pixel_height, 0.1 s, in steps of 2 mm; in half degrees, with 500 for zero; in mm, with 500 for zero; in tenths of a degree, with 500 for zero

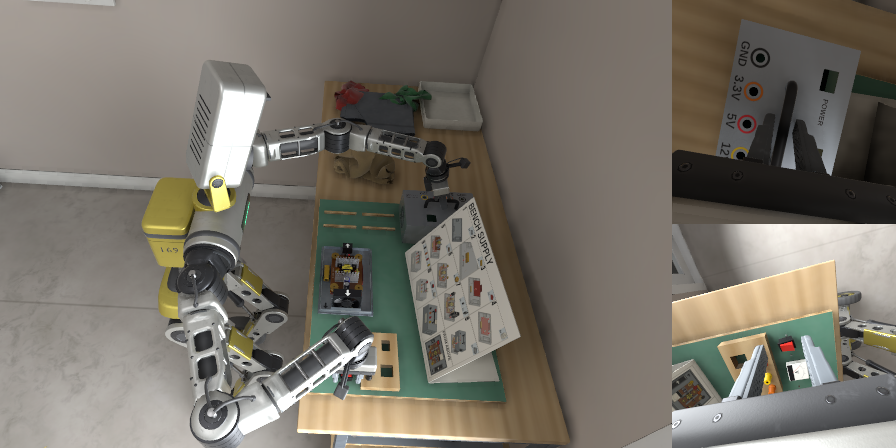R 80 1025 400, 0 100 0, -100 0 3, 42. L 399 1036 980, 35 94 -1, -2 0 -100, 23. Base. Camera 1988, 4 76 64, 100 -5 0

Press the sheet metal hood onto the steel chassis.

R346376482 L442201476500500500477 B500500500
